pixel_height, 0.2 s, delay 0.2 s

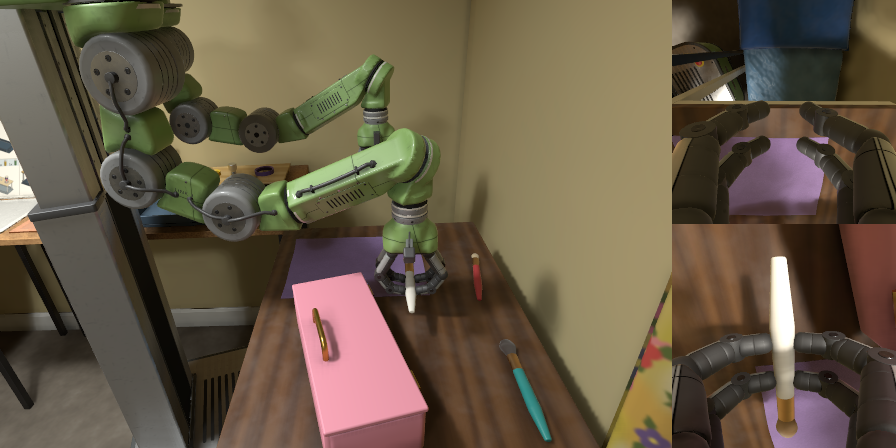R 106 463 602, 2 100 -1, -99 2 14, 14, tips 18 -15 130, 18 14 130, -18 14 130, -18 -14 130. L 81 392 974, 1 100 0, 100 -1 -6, 25, tips 18 21 147, 18 -20 147, -18 -20 147, -18 20 147. Base. Camera 512, -3 47 88, 100 7 0

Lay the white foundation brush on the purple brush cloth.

R395260045501493498487t500504498i500492496m500492496r500508496 L376178120500500500501t500500500i500500500m500500500r500500500
